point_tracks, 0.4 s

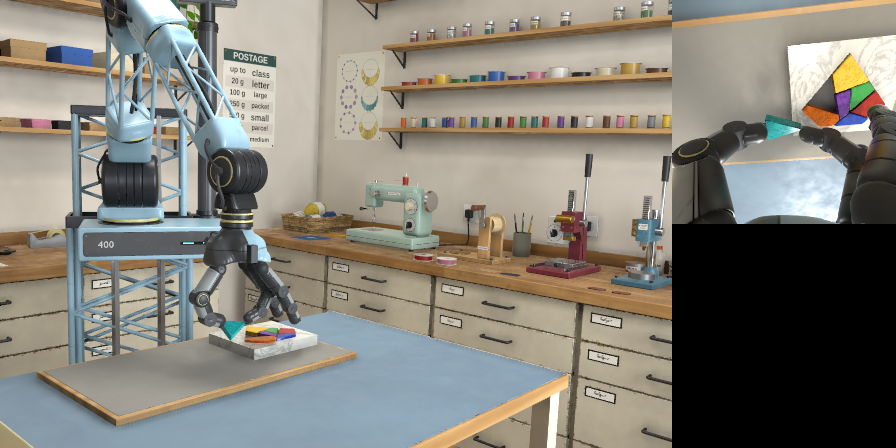R -186 182 1240, -3 99 10, 79 -3 61, 38, tips 0 -32 158, 30 112 166, 0 29 160, -30 112 167. Camera 1254, 4 -99 -11
0: (235.0, 257.3, 1.228)
1: (219.5, 324.1, 1.222)
2: (247.5, 320.2, 1.258)
3: (0.000, -0.032, 0.158)
4: (0.030, 0.112, 0.166)
5: (0.000, 0.029, 0.160)
6: (-0.030, 0.112, 0.167)

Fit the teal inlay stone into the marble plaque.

0: (242.1, 255.2, 1.256)
1: (235.4, 321.0, 1.248)
2: (246.9, 316.0, 1.289)
3: (0.000, -0.031, 0.157)
5: (0.000, 0.026, 0.159)
